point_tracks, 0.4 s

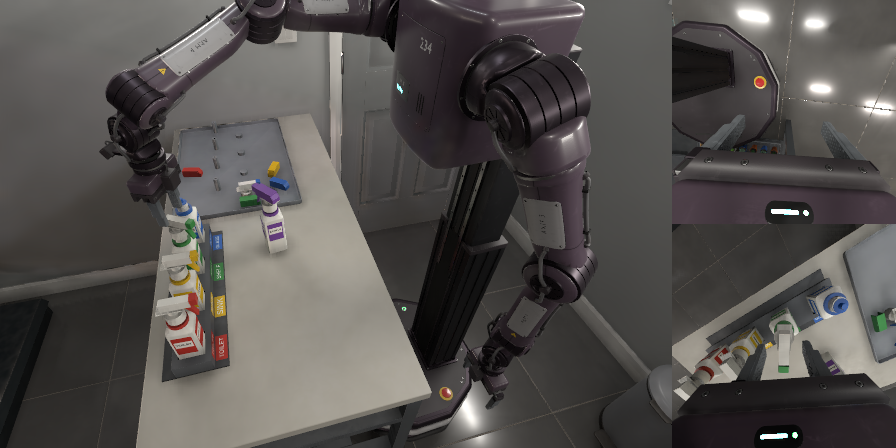R -369 -27 819, 0 72 70, 17 -69 71, 52. L 406 457 1051, 1 72 70, 28 67 -69, 110. Base. Camera 1625, 0 -72 -69
0: (150.0, 166.3, 0.735)
1: (160.6, 221.9, 0.793)
2: (176.4, 200.5, 0.844)
10: (488.9, 364.2, 0.968)
11: (490.3, 406.2, 1.006)
12: (465.4, 362.1, 1.096)
base: (0.000, 0.000, 0.000)

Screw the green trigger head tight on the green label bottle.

0: (150.0, 165.9, 0.735)
1: (175.9, 218.8, 0.800)
2: (161.7, 202.9, 0.837)
10: (488.9, 364.3, 0.968)
11: (490.3, 406.3, 1.006)
12: (465.4, 362.2, 1.096)
